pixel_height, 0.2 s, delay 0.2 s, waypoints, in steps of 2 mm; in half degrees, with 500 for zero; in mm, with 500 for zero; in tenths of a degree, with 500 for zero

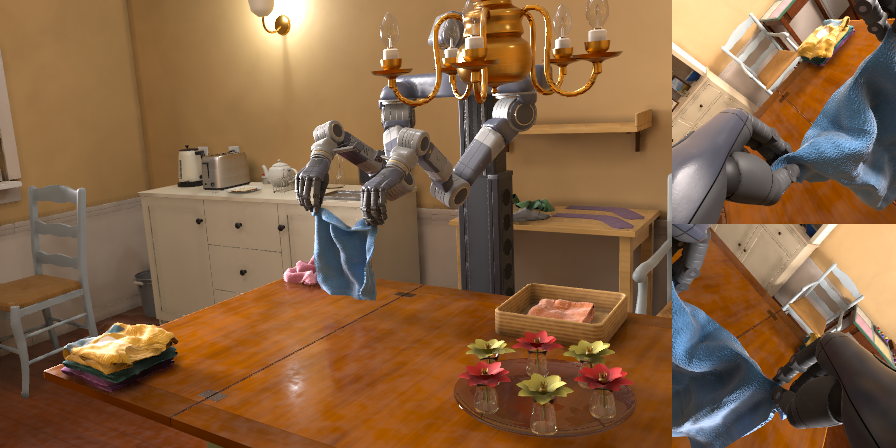R -75 313 1821, -10 99 -14, -35 -16 -92, 0, tips 19 48 121, 22 62 128, 2 49 124, -13 47 122, -28 49 109. L 75 337 1709, -10 99 -14, 78 16 61, 0, tips 21 -45 122, 22 -60 127, 6 -54 125, -13 -49 121, -28 -51 109. Base. Camera 1362, -1 19 98, 100 7 0

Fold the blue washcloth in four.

R316205527500500500500t503534477i497465484m503491495r500501500l501502500 L374218515t502463476i497530485m499512494r500499500l500498500 B501500500
